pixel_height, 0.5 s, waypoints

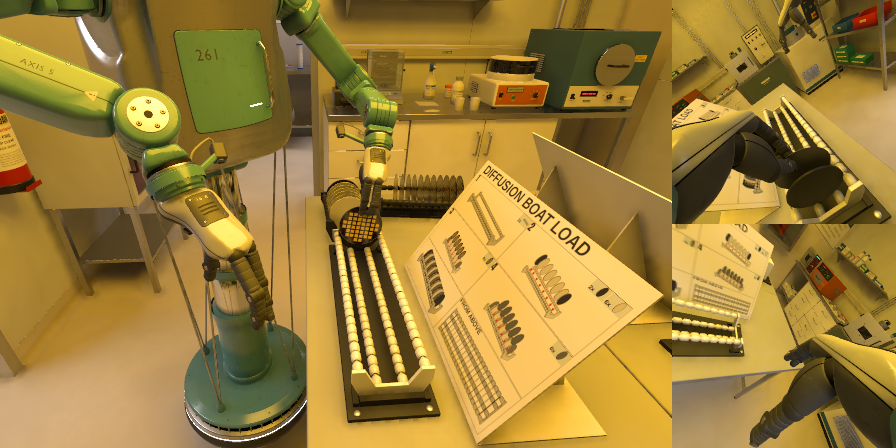R -127 305 355, 0 100 0, 75 0 -66, 96, tips 15 -12 123, 21 106 124, 4 106 125. L 66 370 716, -15 98 -10, -9 8 99, 0, tips 15 -41 124, 20 -52 125, 5 -53 124. Base. Camera 517, 0 50 87, 100 -1 0

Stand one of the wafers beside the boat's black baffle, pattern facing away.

R234292212 L363214132503496500500t500493498i500506498m499502499 B500500500
